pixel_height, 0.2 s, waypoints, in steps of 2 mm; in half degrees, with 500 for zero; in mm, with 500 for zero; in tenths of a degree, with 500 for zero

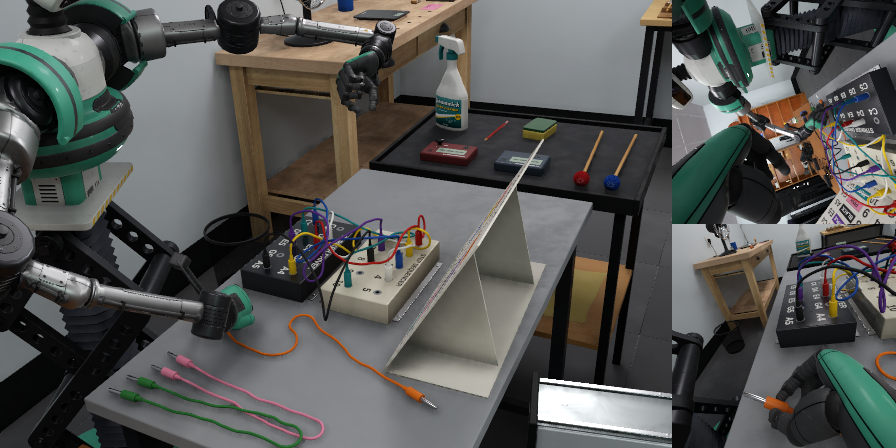R -280 729 1076, -56 68 48, 65 1 76, 2, tips 16 35 124, 16 58 125, 6 45 63, -10 43 55, -22 42 51. L 26 476 1451, 24 43 -87, 96 1 27, 8, tips 15 -30 124, 15 -63 125, 6 -43 74, -10 -40 66, -22 -39 59. Base. Camera 1550, -3 46 89, 100 7 0

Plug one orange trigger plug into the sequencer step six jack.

R209295434488498485498t500513495i502487495m500500500r500500500l500500500 L362106537499499500501t500500500i500500501m500500500r500499498l501499499 B500501500
